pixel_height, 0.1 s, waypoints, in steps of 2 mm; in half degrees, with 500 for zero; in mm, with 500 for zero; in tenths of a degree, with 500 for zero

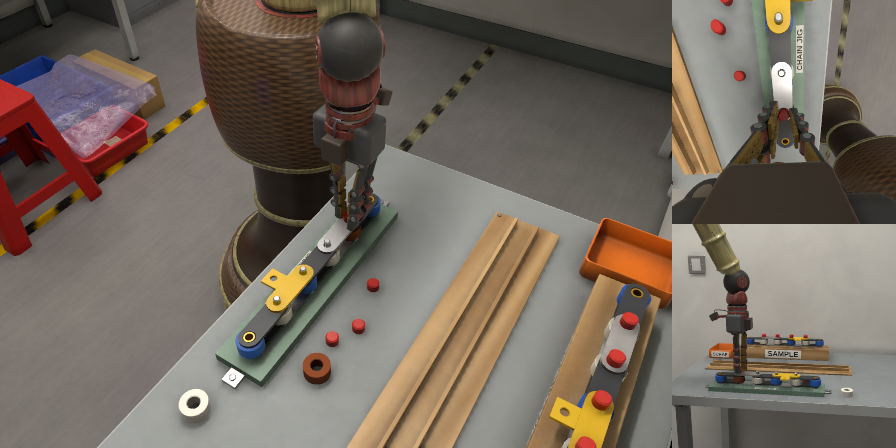R 12 624 640, 0 100 1, -84 0 55, 17. Base. Camera 1481, -1 72 70, 100 1 0

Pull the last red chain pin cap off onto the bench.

R348206432499499500491 B500500500
